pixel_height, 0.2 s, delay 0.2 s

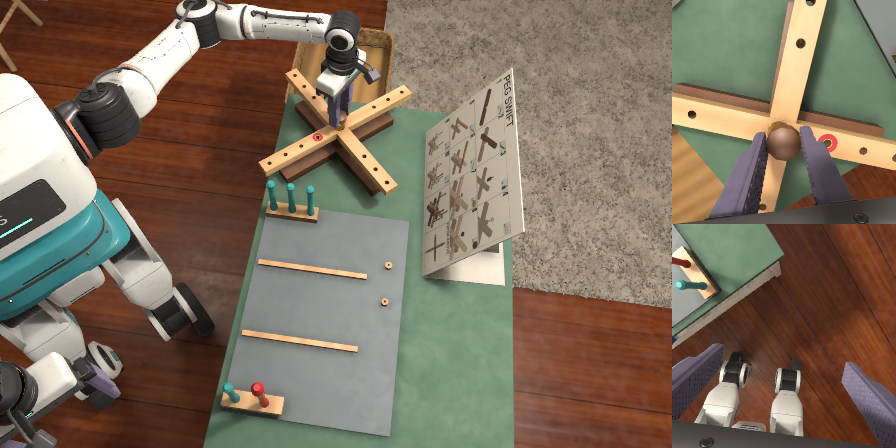R -371 844 124, 0 100 0, -78 0 -63, 128. L 32 1029 846, 0 100 -1, -56 -1 -83, 35. Base. Camera 1172, 2 88 47, 100 -2 0

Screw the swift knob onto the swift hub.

R067419328 L338115135501497500495 B500500500
